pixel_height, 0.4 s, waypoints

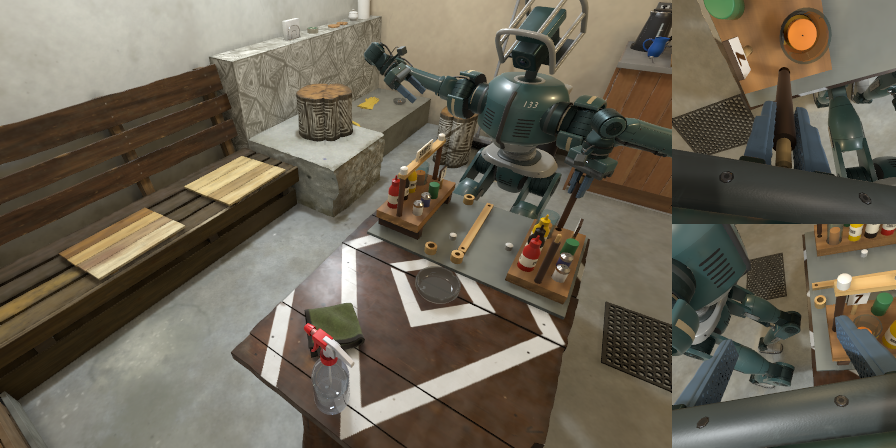R 278 444 1281, 72 57 -40, -49 0 -87, 92. L 689 597 873, 1 100 0, -40 0 92, 17. Base. Camera 784, -2 63 78, 100 3 0

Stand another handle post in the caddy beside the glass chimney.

L574193179500500500490 B500500500
